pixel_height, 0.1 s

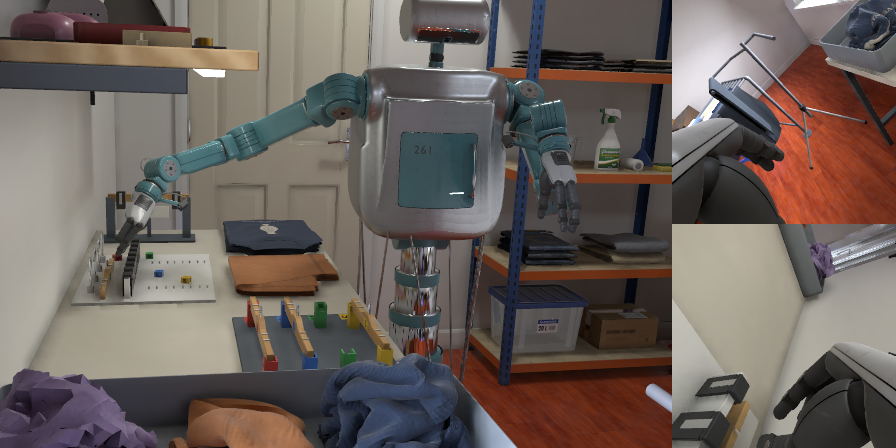R -483 438 1663, -47 88 -10, 9 -7 -99, 9, tips 15 30 124, 15 64 125, 7 44 74. L 448 282 1443, 0 100 0, -15 0 99, 96, tips 15 12 123, 21 -106 124, 4 -106 125. Base. Camera 548, 1 21 98, 100 -4 0

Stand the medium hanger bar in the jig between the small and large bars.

R113246105499500502499t500500500i499501500m500500500 L553218266 B500500500
